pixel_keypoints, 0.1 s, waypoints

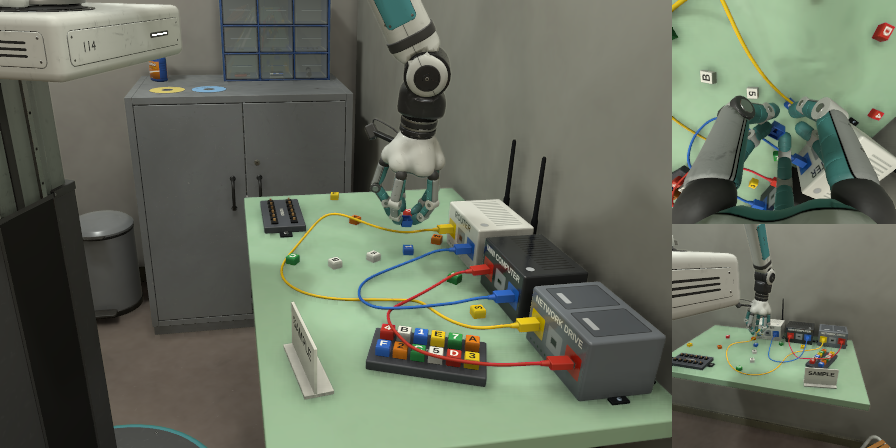R 121 -23 1051, -8 85 52, 98 16 -11, 30, tips 0 -22 146, 22 -7 147, 14 19 147, -13 20 147, -22 -8 147. Base. Camera 472, 1 -92 -39

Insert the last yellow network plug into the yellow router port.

R573378535550453548568459553t500500500i500500500m500500500r498489497l505510497 B500500500
